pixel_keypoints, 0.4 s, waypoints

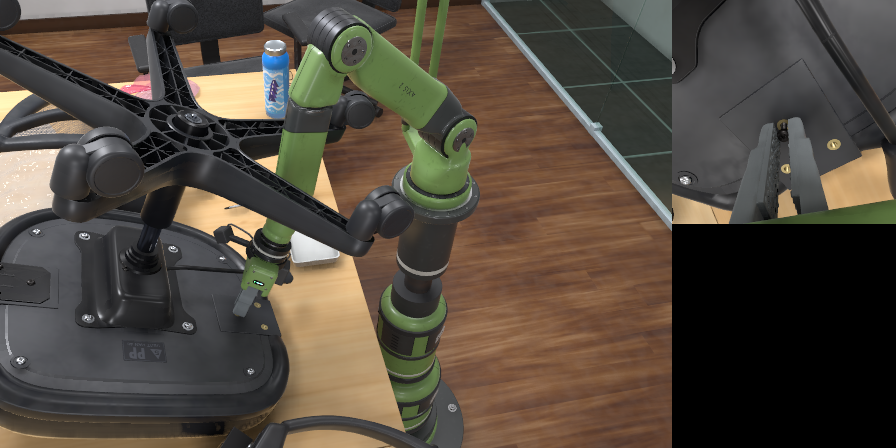R -171 154 1074, -42 78 46, 0 -50 86, 11. Camera 957, 3 -72 -70

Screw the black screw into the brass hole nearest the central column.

R427552500398631505407627495
